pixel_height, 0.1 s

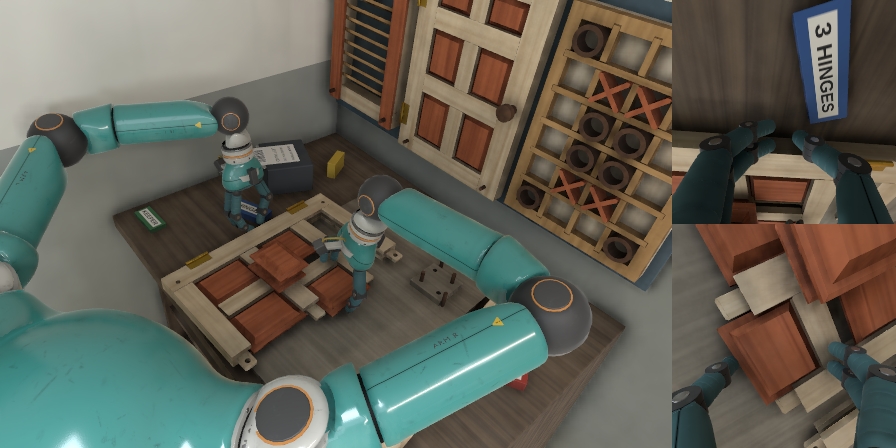R 49 701 663, -21 96 16, -36 -23 91, 97, tips 0 -58 145, 12 56 147, -12 56 147. L -135 706 828, 16 98 -15, 69 0 73, 18, tips 0 18 146, 12 -17 147, -12 -17 146. Base. Camera 742, 4 65 76, 100 -6 0

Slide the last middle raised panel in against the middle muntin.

R333274041500500500499t500500500i500500500m500500500 L252220035500500500501t500500500i500500500 B500500500
